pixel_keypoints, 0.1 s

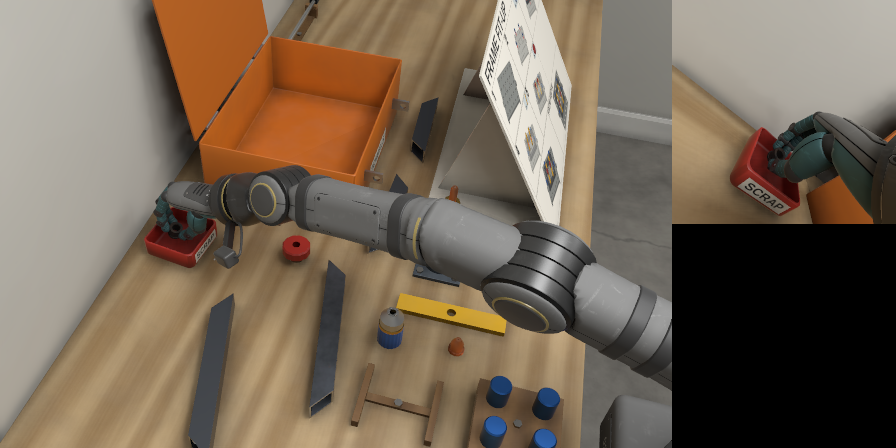R -218 6 993, -35 51 79, -80 -60 4, 11, tips 13 27 104, 20 52 105, 6 51 105. Base. Camera 1608, 3 -70 -71

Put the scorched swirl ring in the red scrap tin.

R358436504347515504336502503t501510497i499494498m500494497 B500500500
